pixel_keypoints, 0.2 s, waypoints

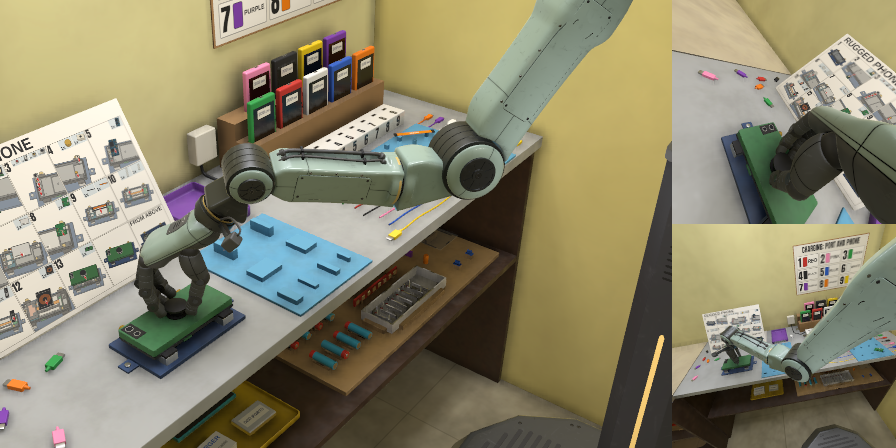R -255 128 1341, -1 85 52, -100 -4 4, 26, tips 20 32 149, 29 77 150, 5 77 150, -16 71 146. Camera 874, 1 -85 -52

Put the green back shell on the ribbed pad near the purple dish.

R332515495348610496328610495t504542483i498475491m501487495r500500500
